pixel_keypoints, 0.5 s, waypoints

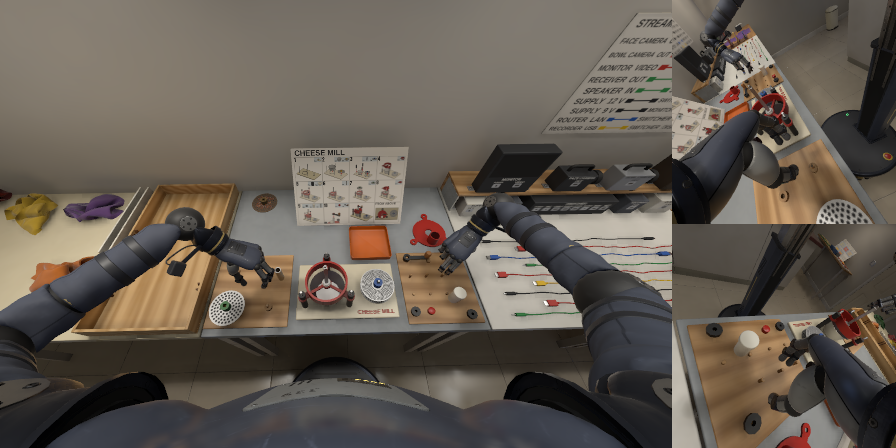R 370 128 745, -1 58 82, -77 52 -38, 52, tips 15 13 124, 24 80 125, 6 81 126, -10 40 66, -21 39 59. L -220 155 621, 1 75 66, -100 1 0, 40, tips 15 -20 125, 24 -74 125, 7 -75 126, -10 -41 66, -21 -39 59. Base. Head 0 54. Camera 1625, 0 -58 -81

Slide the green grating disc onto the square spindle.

R631530500621547503606569498t500500500i500500500m500500500r500500500l501500500 L368566625372612587392609591t500500500i500500500m500500500l500500500 B500500500
